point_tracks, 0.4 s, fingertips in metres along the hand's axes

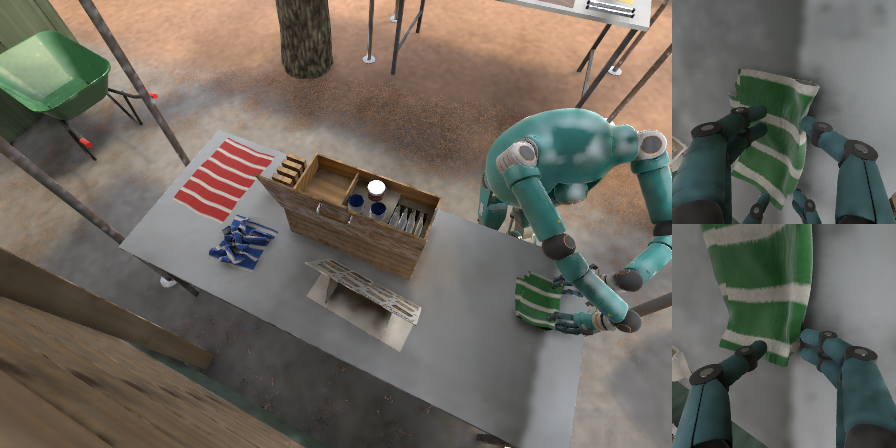R 815 366 1298, -40 27 88, 82 54 20, 37, tips 0 -28 145, 12 26 146, -12 26 147. L 873 249 1361, -41 27 87, 81 54 21, 37, tips 0 27 145, 12 -26 147, -12 -26 147. Base. Camera 1382, -3 -49 -87
0: (588.3, 320.8, 1.193)
1: (549.6, 318.0, 1.292)
2: (560.1, 325.4, 1.303)
3 thumb: (0.000, -0.028, 0.145)
4 index: (0.012, 0.026, 0.146)
5 middle: (-0.012, 0.026, 0.147)
10: (591.9, 283.5, 1.256)
11: (564.4, 290.8, 1.367)
12: (554.6, 283.4, 1.355)
13 thumb: (0.000, 0.027, 0.145)
14 index: (0.012, -0.026, 0.147)
15 middle: (-0.012, -0.026, 0.147)
base: (0.000, 0.000, 0.000)

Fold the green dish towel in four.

0: (589.9, 319.0, 1.179)
1: (551.7, 317.2, 1.282)
2: (563.1, 324.8, 1.290)
3 thumb: (0.000, -0.027, 0.145)
10: (593.4, 281.4, 1.243)
11: (567.1, 289.9, 1.354)
12: (556.4, 282.5, 1.344)
